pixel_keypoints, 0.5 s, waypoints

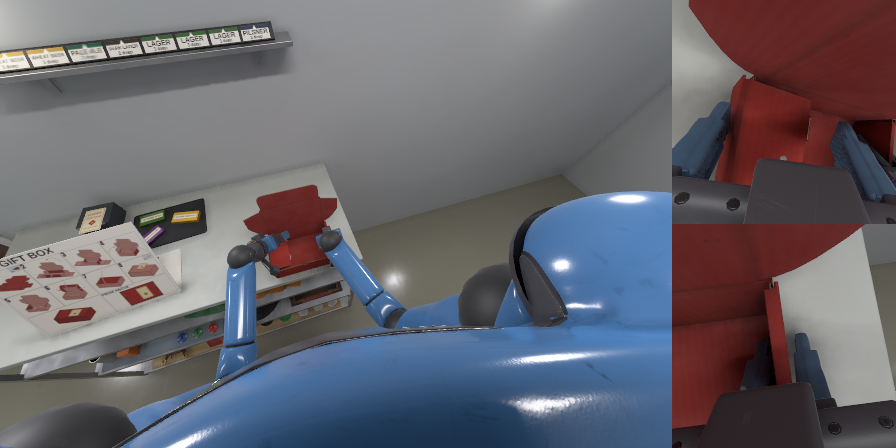R -30 51 937, -6 -3 100, 94 -33 5, 21. L -229 63 846, 15 -14 98, 88 -44 -20, 94. Base. Head -17 58. Camera 846, 0 -53 -85

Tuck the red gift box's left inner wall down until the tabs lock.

R493525513487521511496516511 L420537509444519513427533504 B500500500
